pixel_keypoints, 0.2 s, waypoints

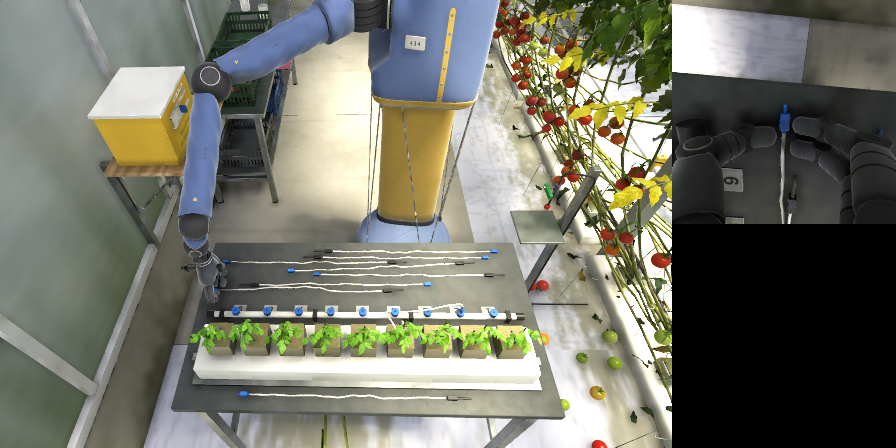R -417 233 1482, 4 64 77, 1 -77 64, 17, tips 0 -21 159, 15 19 160, -15 19 160. Base. Camera 2056, -4 -64 -77

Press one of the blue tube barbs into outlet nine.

R374569503382602505383593501t500500501i500500500m500500500 B500500500
